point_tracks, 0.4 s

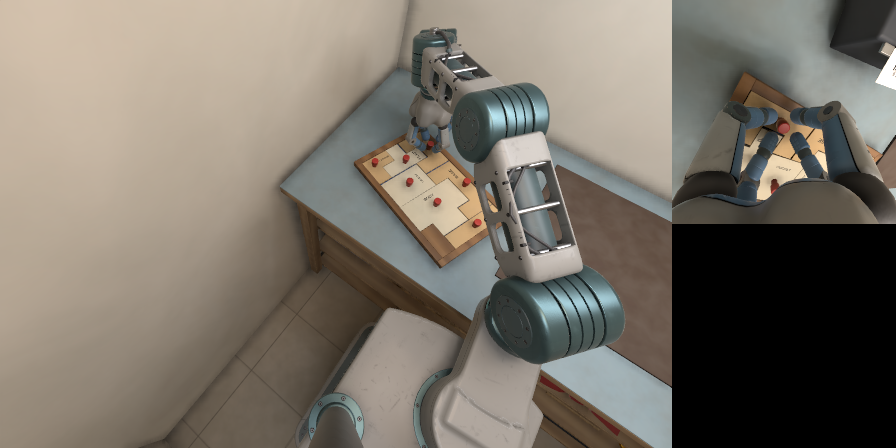R 253 -221 864, 21 48 85, 36 77 -53, 31, tips 0 -25 158, 25 0 157, 0 25 157, -25 0 157. Base. Camera 727, 0 -44 -90
0: (432.1, 104.5, 0.762)
1: (425.1, 134.3, 0.877)
2: (435.0, 146.5, 0.850)
3: (0.000, -0.025, 0.158)
4: (0.025, 0.000, 0.157)
5: (0.000, 0.025, 0.157)
6: (-0.025, 0.000, 0.157)
base: (0.000, 0.000, 0.000)

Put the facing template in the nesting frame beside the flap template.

0: (439.1, 89.1, 0.712)
1: (431.5, 122.2, 0.828)
2: (444.8, 133.3, 0.802)
6: (-0.024, 0.000, 0.158)
